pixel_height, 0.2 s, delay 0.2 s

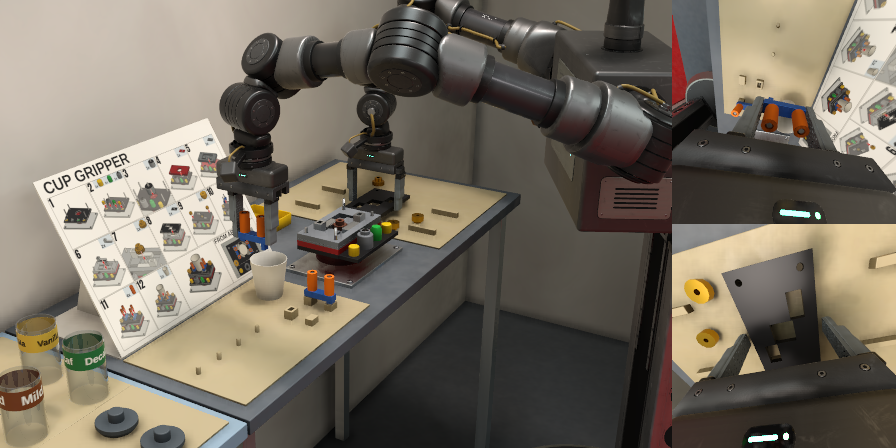R 84 702 1847, 0 100 0, -86 0 51, 100. L -134 578 1369, 0 100 0, -85 0 52, 55. Base. Camera 728, 0 38 92, 100 0 0

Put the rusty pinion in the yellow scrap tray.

R374187056 L254232150500500500494 B500500500
